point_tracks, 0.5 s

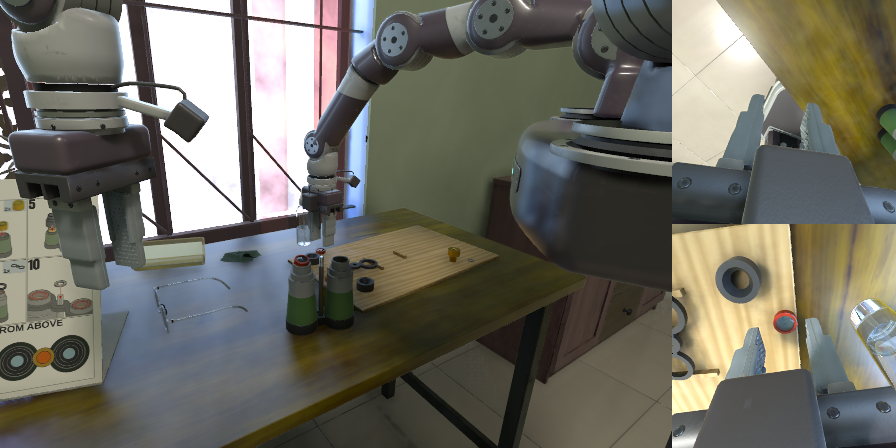R -35 34 923, -2 95 32, -66 -25 71, 40. L -209 37 355, -2 94 33, 23 -32 92, 36. Base. Camera 382, 3 -94 -33
0: (320.8, 188.4, 0.884)
1: (328.6, 240.5, 0.902)
2: (313.0, 233.6, 0.944)
10: (84.9, 130.1, 0.315)
11: (131.7, 250.8, 0.381)
12: (84.8, 275.9, 0.329)
base: (0.000, 0.000, 0.000)

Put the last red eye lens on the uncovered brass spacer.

0: (320.4, 191.1, 0.886)
1: (328.1, 242.9, 0.905)
2: (312.6, 235.8, 0.947)
10: (84.6, 130.2, 0.315)
11: (131.6, 251.0, 0.381)
12: (84.6, 276.1, 0.329)
